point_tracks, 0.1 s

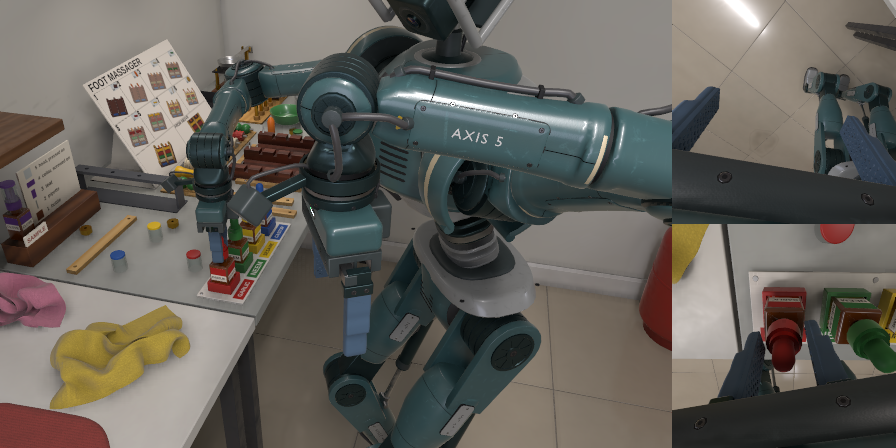R -223 48 1149, -1 84 54, 1 -54 84, 37. L 2 76 590, -1 85 53, -25 -52 82, 110. Base. Camera 753, 1 -84 -53
0: (212.7, 193.8, 1.084)
1: (216.4, 256.7, 1.124)
2: (221.6, 239.7, 1.173)
10: (338.3, 194.2, 0.526)
11: (321.7, 262.2, 0.643)
12: (355.1, 344.9, 0.537)
base: (0.000, 0.000, 0.000)

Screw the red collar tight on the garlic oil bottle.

0: (212.7, 193.8, 1.084)
1: (219.7, 256.6, 1.125)
2: (218.3, 239.8, 1.172)
